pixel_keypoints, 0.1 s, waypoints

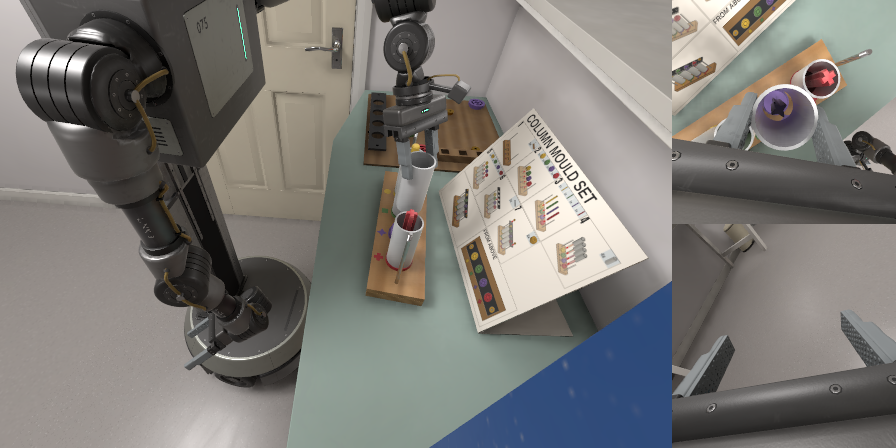R -395 340 893, -82 57 -5, -33 -39 86, 110. L 161 -110 626, 20 86 46, -83 40 -39, 54. Base. Camera 1487, 2 -67 -74

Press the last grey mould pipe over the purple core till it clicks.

R392645500355710501357659501 L570366583564460579587443571 B500500500
